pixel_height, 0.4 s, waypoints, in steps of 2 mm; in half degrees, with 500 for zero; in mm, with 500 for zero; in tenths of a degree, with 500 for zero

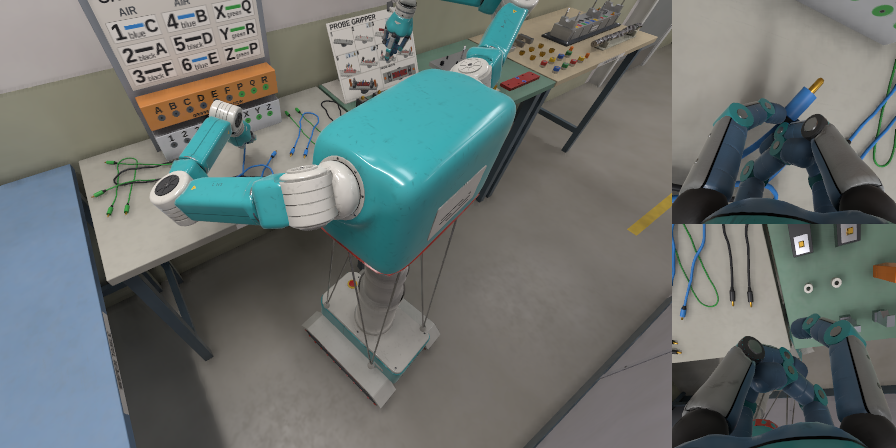R 184 484 1106, -19 98 8, 88 20 -42, 0, tips 0 14 100, 17 0 123, 0 -15 77, -17 0 123. L -298 676 890, -4 82 57, -7 -57 82, 0, tips 0 -15 98, 7 0 121, 0 15 77, -10 0 121. Base. Camera 1597, 1 78 62, 100 -1 0

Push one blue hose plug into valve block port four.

R389054556500499500500t500509485i499500499m500498502r501500499 L233125490508473502500t500492487i488500493m500503502r512500494 B501500500
